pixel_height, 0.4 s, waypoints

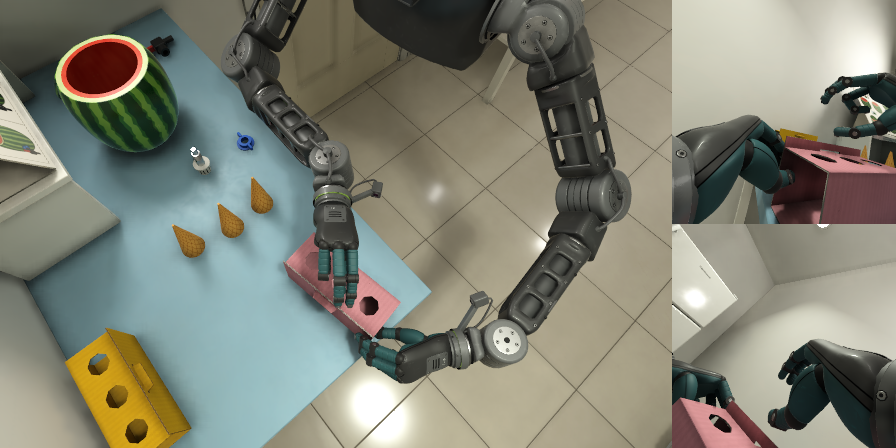R 14 592 141, -2 49 -87, 5 -87 -49, 45, tips 15 17 125, 24 76 125, 6 77 125, -10 40 66. L 58 692 86, -83 43 36, 56 53 64, 6, tips 16 -36 124, 25 -61 126, 7 -53 124, -10 -43 56. Base. Camera 745, 1 92 40, 100 -1 0

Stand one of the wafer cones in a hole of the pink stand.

R324255157518505528489t500508499i500496500m500495499r500500498 L383349075500500500527t499516500i499487499m500480501r500503509 B499500500
